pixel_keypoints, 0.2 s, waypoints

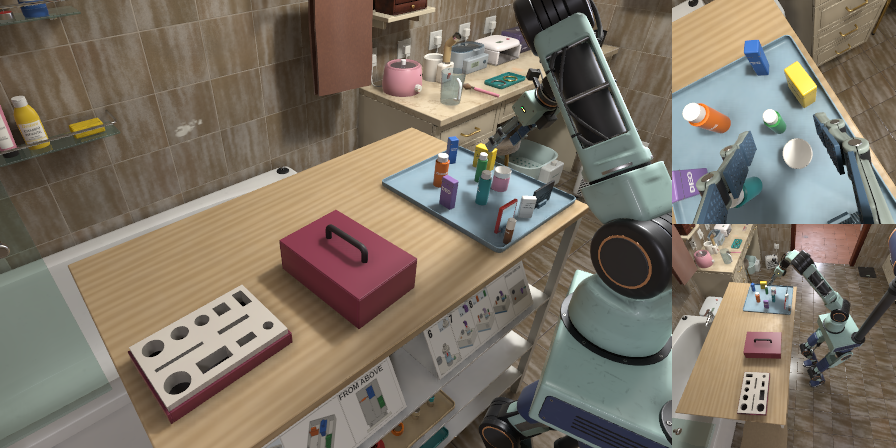R 449 -221 1218, -21 39 90, 91 -27 32, 70. Base. Camera 706, -3 -80 -60

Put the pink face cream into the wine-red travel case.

R695336499654382497679371499
